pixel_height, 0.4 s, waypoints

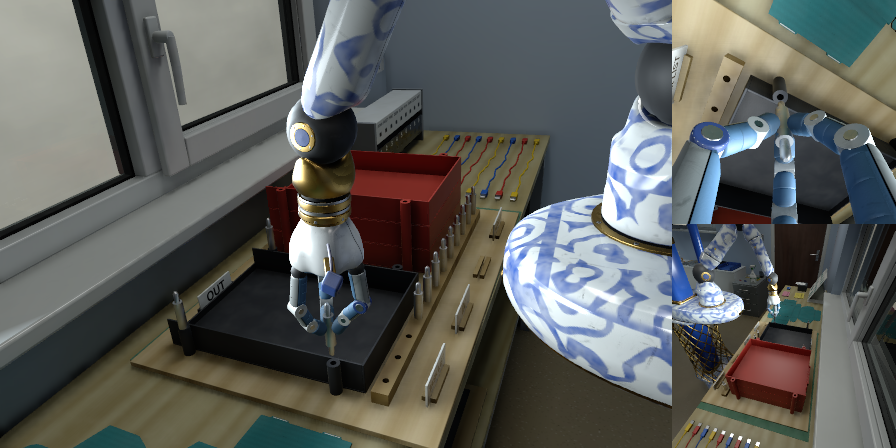R -42 396 557, -6 100 4, -90 -7 42, 8, tips 0 -13 146, 10 6 146, -10 6 146. Base. Camera 519, -4 42 90, 100 8 0

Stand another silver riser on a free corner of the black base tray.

R328323119499500500492t500514492i482489488m518489488 B500500500
